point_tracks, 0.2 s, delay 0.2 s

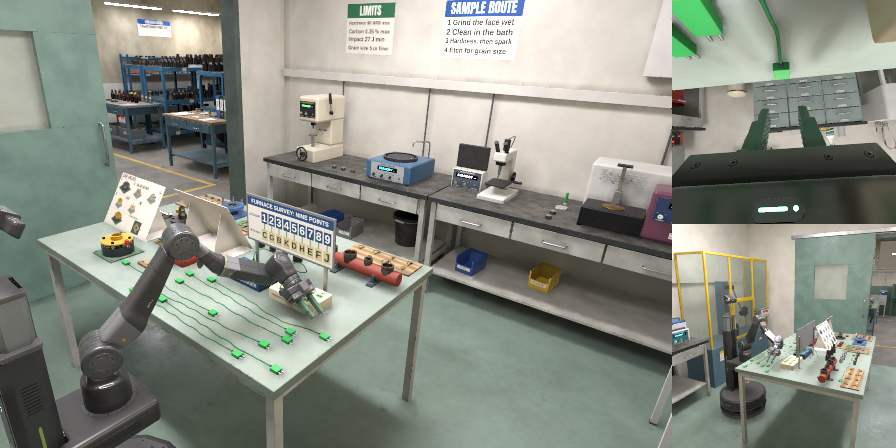R -73 315 1554, 62 75 -24, 62 -27 74, 34. Base. Camera 948, 4 -93 -36
0: (294.2, 285.3, 1.583)
1: (309.4, 315.1, 1.534)
2: (319.3, 308.7, 1.574)
base: (0.000, 0.000, 0.000)

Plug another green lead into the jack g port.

0: (294.3, 294.4, 1.596)
1: (309.5, 324.0, 1.546)
2: (319.3, 317.4, 1.586)
